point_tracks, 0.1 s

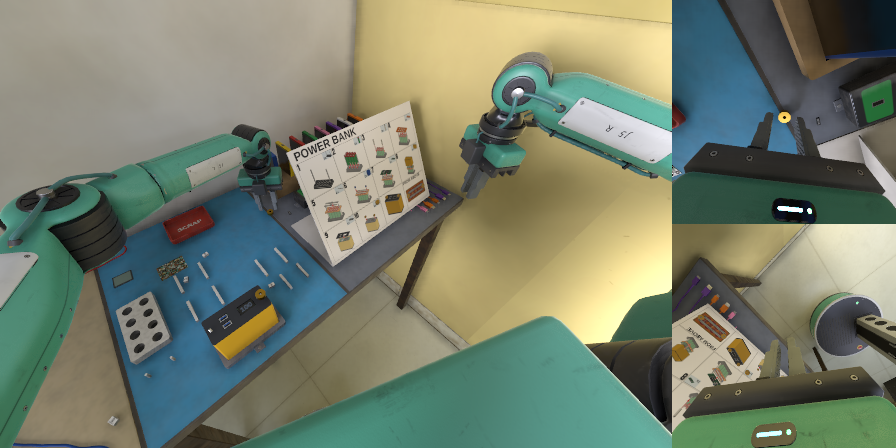R 284 -72 543, 0 69 73, 20 71 -67, 11. L -204 -56 770, 0 68 73, 100 -6 6, 32. Base. Camera 559, 0 -68 -73
0: (494.6, 136.0, 0.456)
1: (465.2, 184.3, 0.554)
2: (473.2, 193.5, 0.533)
10: (258.2, 171.2, 0.682)
11: (275.8, 203.7, 0.772)
12: (258.3, 204.8, 0.769)
base: (0.000, 0.000, 0.000)

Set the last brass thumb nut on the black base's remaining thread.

0: (494.4, 136.0, 0.456)
1: (465.0, 184.3, 0.554)
2: (473.1, 193.5, 0.532)
10: (259.3, 175.1, 0.690)
11: (276.6, 206.5, 0.780)
12: (259.2, 208.2, 0.776)
